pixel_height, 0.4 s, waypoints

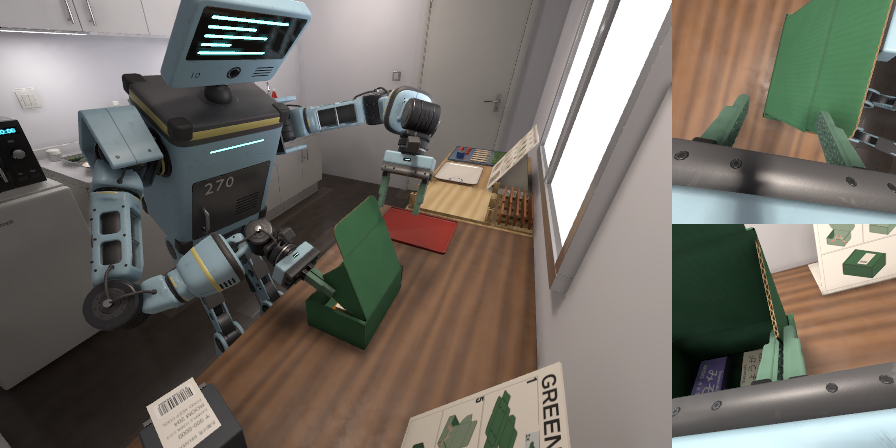R -10 454 510, 81 35 -48, -51 0 -86, 2. L 149 312 642, -21 91 -36, -88 -1 48, 75. Base. Camera 586, 0 49 87, 100 0 0

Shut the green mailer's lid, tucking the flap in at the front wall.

R330288133499500499498 L380215260502500502484 B500500500
